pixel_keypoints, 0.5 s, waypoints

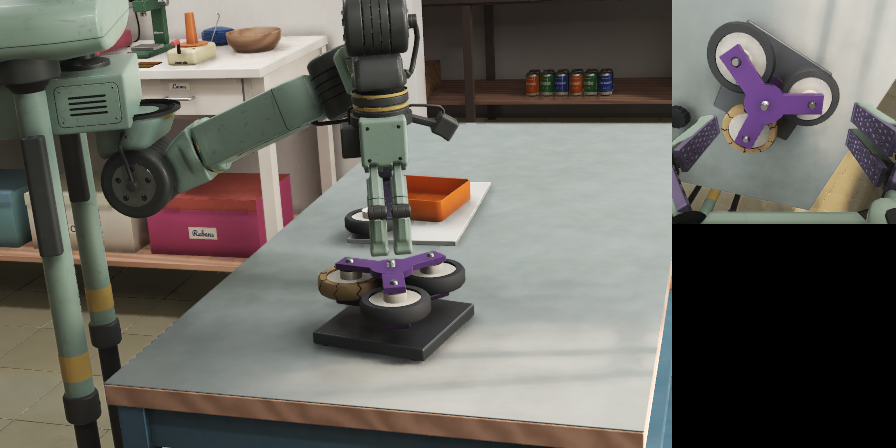R 62 14 1303, 8 95 30, 0 30 -95, 120. Base. Camera 543, -7 -95 -30

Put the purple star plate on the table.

R549424511552541510558602511
